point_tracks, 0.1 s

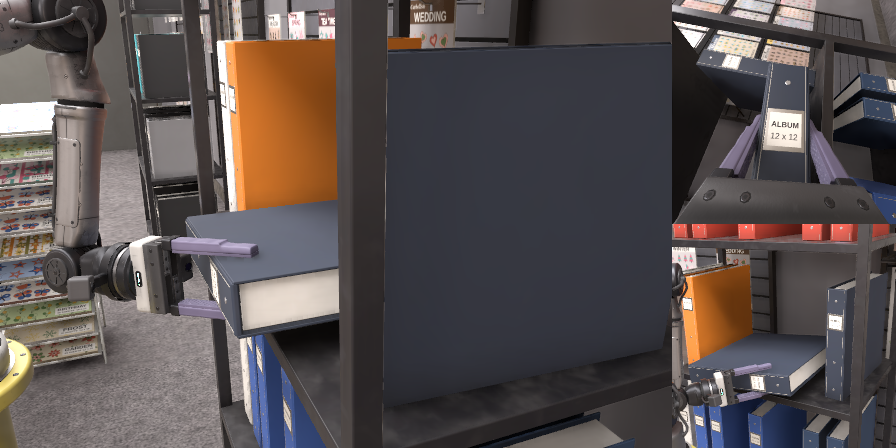R -95 62 623, 93 4 -36, 5 97 22, 57. Camera 1217, -2 -95 -32
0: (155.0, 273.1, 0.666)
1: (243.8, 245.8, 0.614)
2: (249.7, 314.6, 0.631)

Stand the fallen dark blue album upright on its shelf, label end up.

0: (170.7, 254.9, 0.662)
1: (259.2, 217.8, 0.613)
2: (266.9, 284.0, 0.621)
